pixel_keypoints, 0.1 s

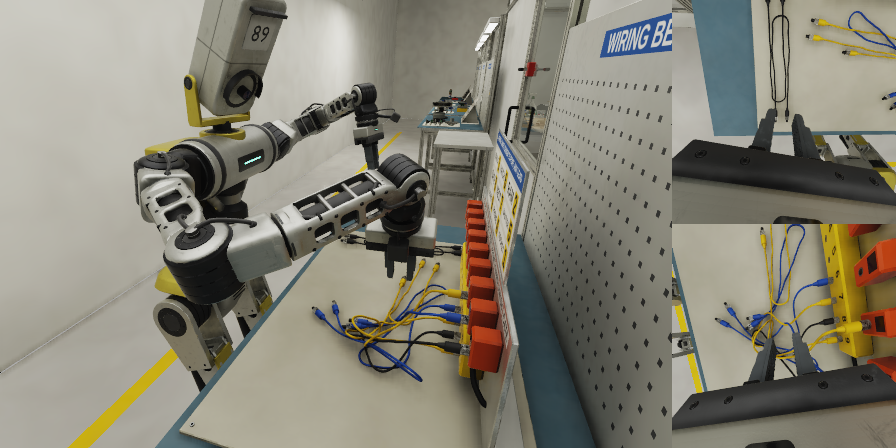R 118 87 681, 10 72 68, 96 10 -26, 24. L 114 -178 1138, 16 94 29, -49 33 -80, 24. Base. Camera 530, 0 -92 -38

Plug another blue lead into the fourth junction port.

R563497533542567518565566539 L531352500 B500500500
